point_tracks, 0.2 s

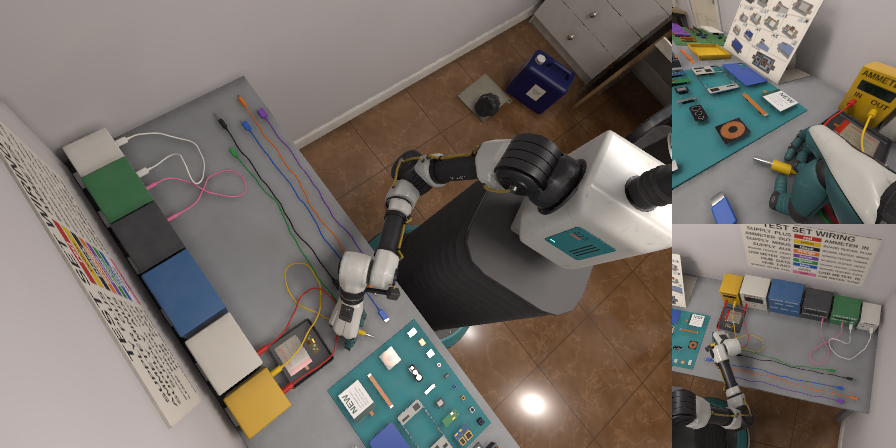R 57 285 1117, 21 45 87, -40 85 -34, 12, tips 18 28 106, 17 67 108, 7 44 75, -10 40 66, -21 40 60. Base. Camera 1118, 18 -29 -94
0: (348.1, 319.2, 1.013)
1: (359.0, 325.1, 1.122)
2: (354.3, 336.5, 1.111)
3: (0.018, 0.028, 0.106)
4: (0.017, 0.067, 0.108)
5: (0.007, 0.044, 0.075)
6: (-0.010, 0.040, 0.066)
7: (-0.021, 0.040, 0.060)
base: (0.000, 0.000, 0.000)

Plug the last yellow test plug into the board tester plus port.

0: (347.5, 319.2, 1.015)
1: (358.4, 324.9, 1.125)
2: (353.6, 336.6, 1.113)
3: (0.018, 0.027, 0.107)
5: (0.006, 0.044, 0.075)
7: (-0.021, 0.040, 0.059)
